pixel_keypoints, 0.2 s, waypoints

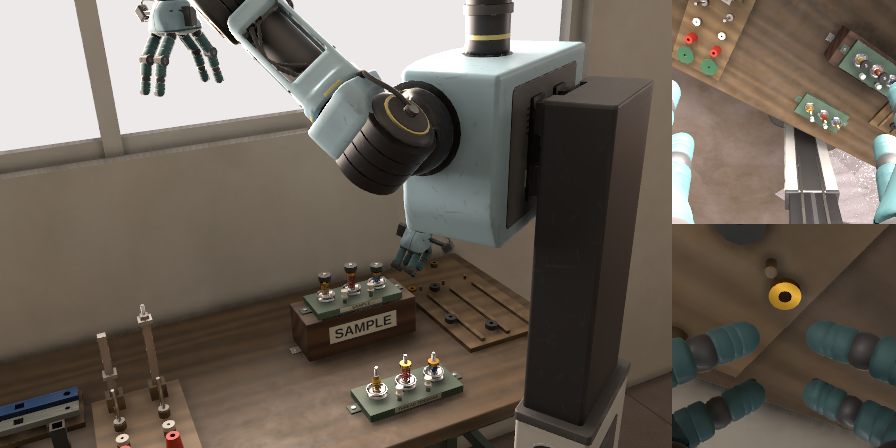R 181 123 1593, -16 86 48, -49 35 -80, 21, tips 19 -19 109, 19 18 109, -19 18 109, -19 -18 109. L -264 -246 1102, 5 93 37, 59 -33 73, 112, tips 19 66 131, 19 -66 131, -19 -66 131, -19 66 131. Base. Camera 777, -5 -93 -37

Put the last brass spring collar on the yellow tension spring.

R578523508571579508565589508t500500500i500499500m500500500r500500500 L337177500 B500500500
